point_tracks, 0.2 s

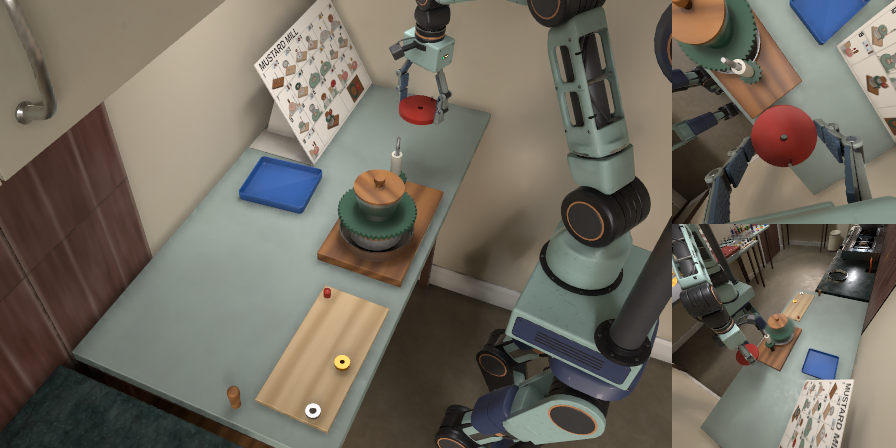R 195 -271 1450, -1 69 73, -69 -53 49, 99. Base. Camera 1070, 0 -70 -72
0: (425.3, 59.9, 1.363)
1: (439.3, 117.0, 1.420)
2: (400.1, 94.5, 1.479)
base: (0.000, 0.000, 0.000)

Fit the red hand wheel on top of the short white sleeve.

0: (421.5, 56.0, 1.338)
1: (438.2, 110.3, 1.405)
2: (394.4, 95.7, 1.443)
